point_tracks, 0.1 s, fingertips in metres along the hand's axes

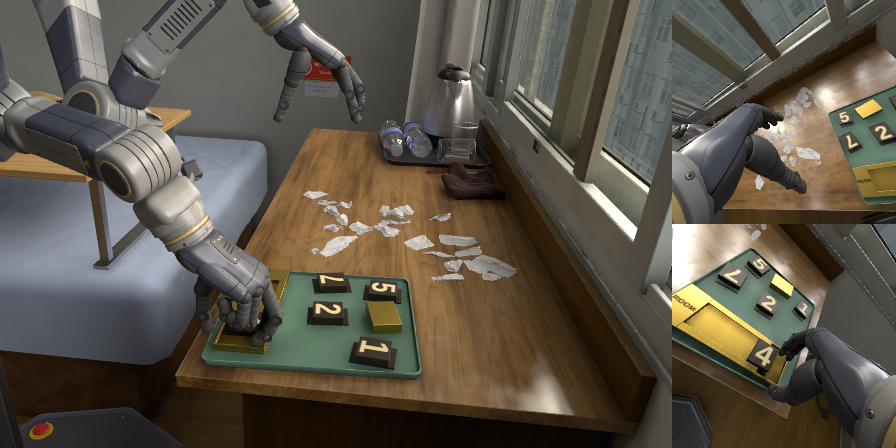R -130 132 681, -14 90 41, 99 15 1, 49, tips 15 15 124, 24 79 125, 6 78 125, -10 40 66, -22 39 59. L -27 -166 814, -5 91 41, -99 3 -17, 96, tips 15 12 123, 21 -106 124, 4 -106 125, -13 -107 122, -28 -104 102. Camera 439, 5 -91 -41
0: (239.3, 243.1, 0.632)
1: (205.9, 322.8, 0.681)
2: (259.5, 331.0, 0.682)
3 thumb: (0.015, 0.015, 0.124)
4 index: (0.024, 0.079, 0.125)
5 middle: (0.006, 0.078, 0.125)
6 ring: (-0.010, 0.040, 0.066)
7 little: (-0.022, 0.039, 0.059)
10: (320.3, 29.8, 0.764)
11: (279.0, 113.3, 0.804)
12: (354.9, 113.9, 0.823)
13 thumb: (0.015, 0.012, 0.123)
14 index: (0.021, -0.106, 0.124)
15 middle: (0.004, -0.106, 0.125)
16 ring: (-0.013, -0.107, 0.122)
17 little: (-0.028, -0.104, 0.102)

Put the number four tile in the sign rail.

0: (244.6, 232.2, 0.661)
1: (212.2, 309.4, 0.710)
2: (263.6, 317.3, 0.710)
3 thumb: (0.015, 0.014, 0.125)
4 index: (0.024, 0.079, 0.126)
7 little: (-0.021, 0.039, 0.059)
10: (320.2, 29.7, 0.764)
11: (279.0, 113.3, 0.804)
12: (354.9, 113.9, 0.823)
